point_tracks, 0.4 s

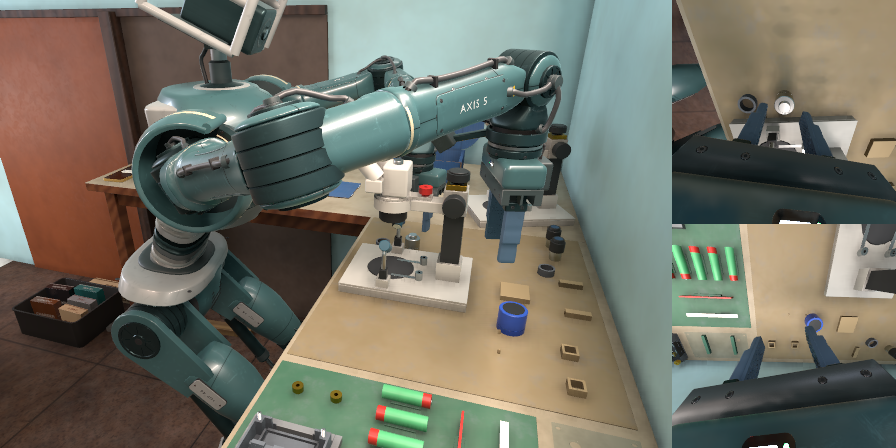R 218 23 618, 1 91 42, 6 -42 91, 58. L 165 -3 988, 1 91 41, 83 22 -51, 46. Base. Camera 472, -1 -91 -41
0: (512.1, 152.5, 0.568)
1: (506.9, 254.1, 0.583)
2: (491.6, 227.7, 0.654)
10: (416.2, 167.2, 0.938)
11: (427.0, 224.9, 0.971)
12: (398.5, 218.0, 1.004)
base: (0.000, 0.000, 0.000)

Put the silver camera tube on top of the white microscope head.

0: (512.1, 152.2, 0.568)
1: (507.0, 253.9, 0.583)
2: (491.3, 227.5, 0.654)
10: (416.3, 171.3, 0.942)
11: (427.0, 228.6, 0.975)
12: (398.7, 221.6, 1.009)
